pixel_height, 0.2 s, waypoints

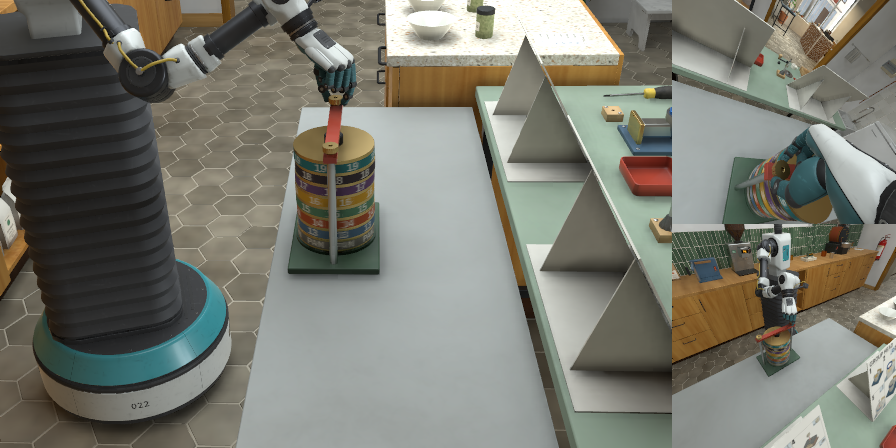R -15 610 1425, 0 100 1, 88 0 -48, 11, tips 16 29 124, 15 66 125, 6 44 64, -10 41 58, -22 41 52. Base. Camera 878, -1 54 84, 100 2 0

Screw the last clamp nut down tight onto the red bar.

R334096270499562501489t501514496i503483495m500501499r500501498l500500500 B500500500
